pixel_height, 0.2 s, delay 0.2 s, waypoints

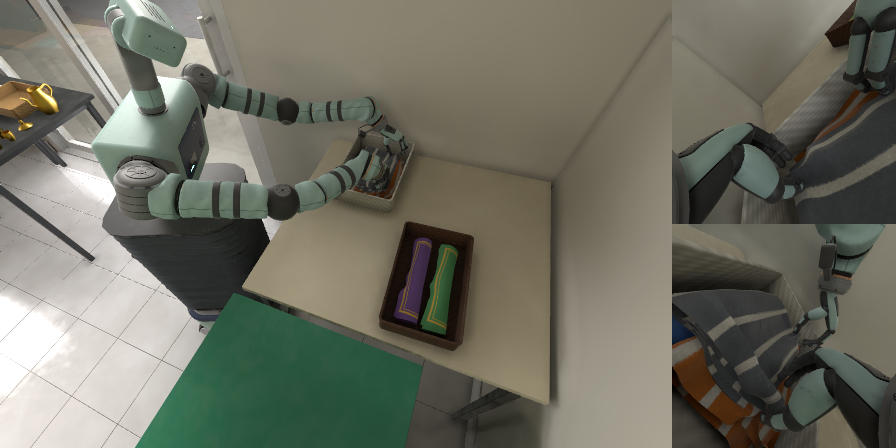R 110 791 776, 22 98 -3, 40 -6 91, 40, tips 13 13 105, 18 65 105, 3 65 105. L 173 787 930, 13 99 -6, -93 14 33, 25, tips 13 -21 104, 18 -58 105, 4 -58 105. Base. Camera 838, -5 79 61, 100 7 0

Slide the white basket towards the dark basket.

R381184047500500499499t500500500i500500500m500499500 L395152050500500498499t500501500i500501500m500500500 B500500501
